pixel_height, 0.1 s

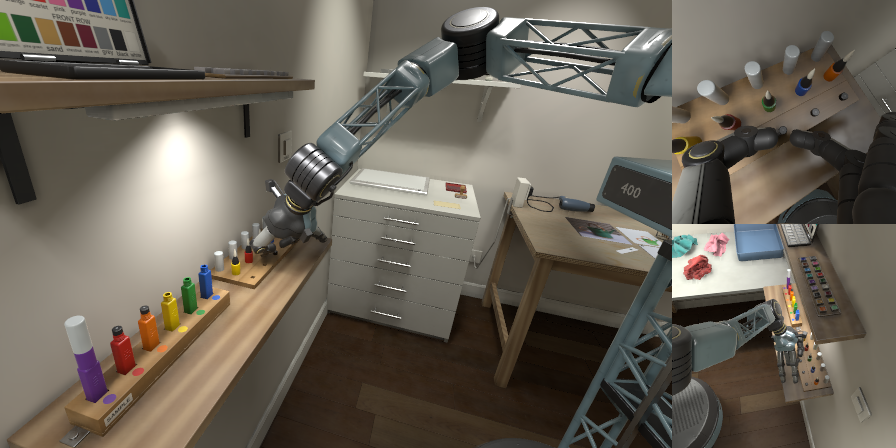R -119 409 753, -32 84 44, 74 -7 67, 14, tips 0 -20 158, 30 123 159, 0 17 160, -30 124 157. Base. Camera 443, 3 41 91, 100 -7 0

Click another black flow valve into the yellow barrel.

R275247031500500500501t500500500i500502498m500500500r500500500 B500500500
